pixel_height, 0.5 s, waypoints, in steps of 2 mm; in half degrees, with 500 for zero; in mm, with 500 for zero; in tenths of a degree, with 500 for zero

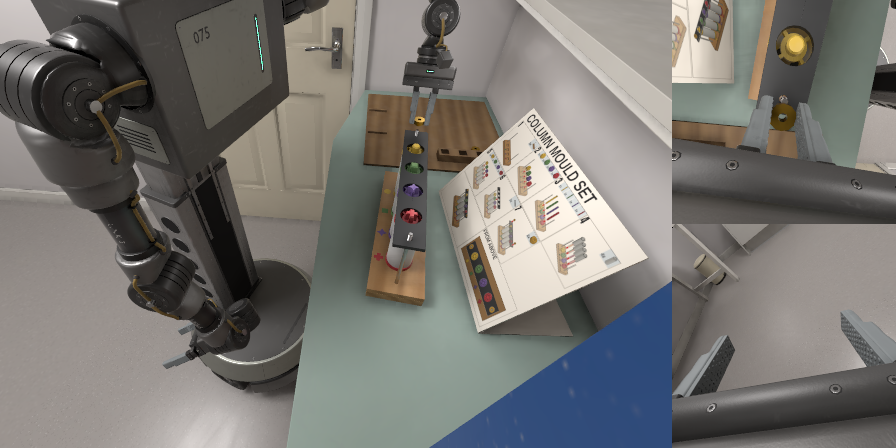R -417 900 352, -90 37 -25, -10 39 92, 110. L 213 411 719, -6 94 -33, -98 0 20, 24. Base. Camera 1487, 2 74 67, 100 -2 0

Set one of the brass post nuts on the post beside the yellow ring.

R176345294 L418122537500500500494 B500500500
